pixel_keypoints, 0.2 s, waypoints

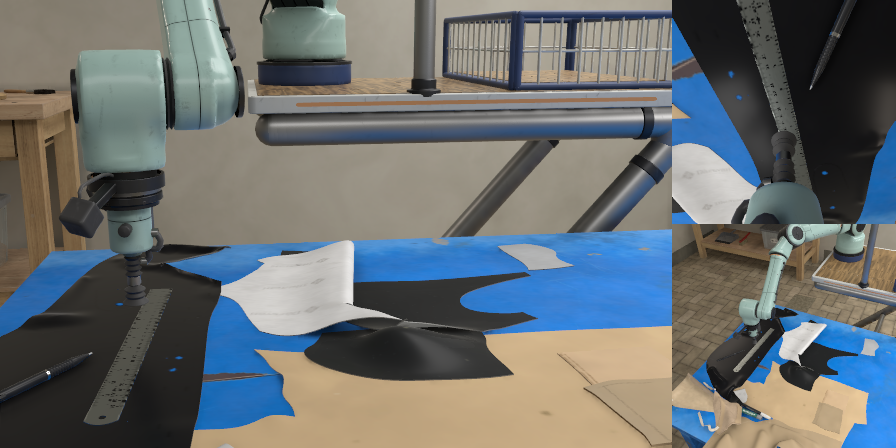R -194 76 737, 1 97 24, -100 3 -7, 40. Camera 290, -1 -97 -24

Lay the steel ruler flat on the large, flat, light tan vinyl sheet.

R292464507313643504291644508
